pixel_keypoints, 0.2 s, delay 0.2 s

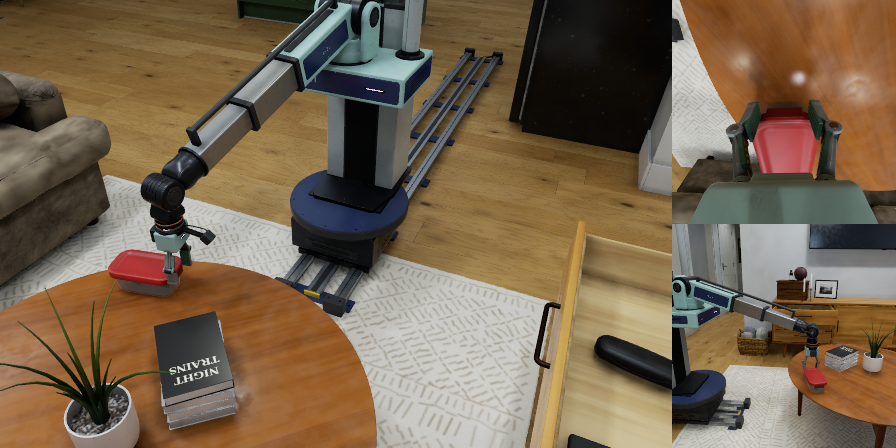R -379 113 1320, -1 81 59, -21 57 -79, 62. Camera 1333, 1 -81 -59

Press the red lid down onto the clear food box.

R330488483346534484331565483
